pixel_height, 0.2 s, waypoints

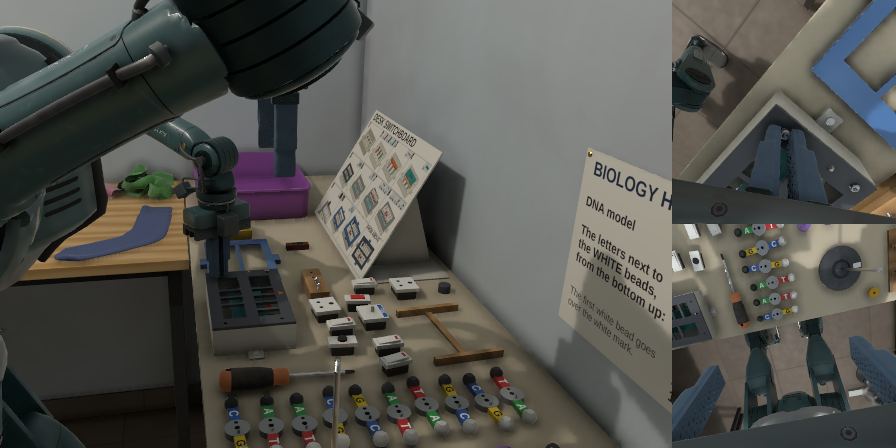R -59 173 681, 0 100 0, 24 0 -97, 110. L -194 496 1069, 0 100 -1, 74 1 67, 8. Base. Camera 562, 1 35 94, 100 -4 0

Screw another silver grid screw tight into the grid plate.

R275149389 L216269064500557499492 B500500500
